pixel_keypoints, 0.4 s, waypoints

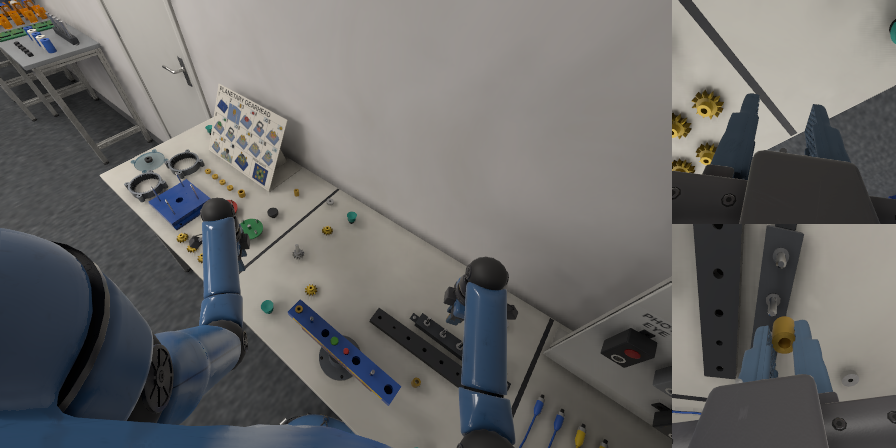R 308 241 800, 0 61 79, 32 -75 58, 18. L -289 111 921, 0 62 78, 9 78 -62, 40. Base. Camera 908, 0 -62 -78

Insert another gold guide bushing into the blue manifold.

R646623459628659466628643461 L394519500 B500500500
